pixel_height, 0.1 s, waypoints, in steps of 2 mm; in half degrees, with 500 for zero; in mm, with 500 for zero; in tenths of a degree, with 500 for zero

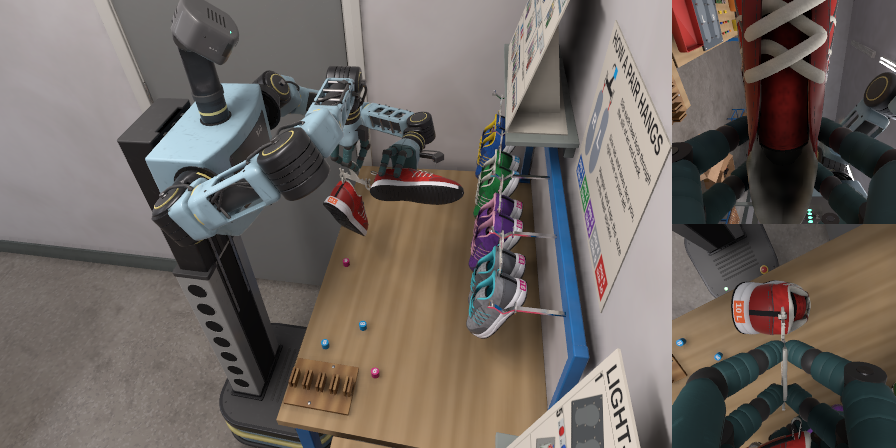R -43 680 954, -3 99 10, 62 -6 78, 0, tips 18 -5 130, 19 7 130, -19 6 130, -19 -6 130. L 47 692 884, -43 3 -90, -5 -100 -1, 35, tips 19 25 129, 19 -26 130, -19 -25 130, -19 22 129. Base. Camera 1835, -8 67 73, 99 12 0

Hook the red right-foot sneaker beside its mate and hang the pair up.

R350160578500500500500t500525484i500460462m500466474r500531479 L388182568499500506485t500482494i500531486m500533486r500469486 B500500500
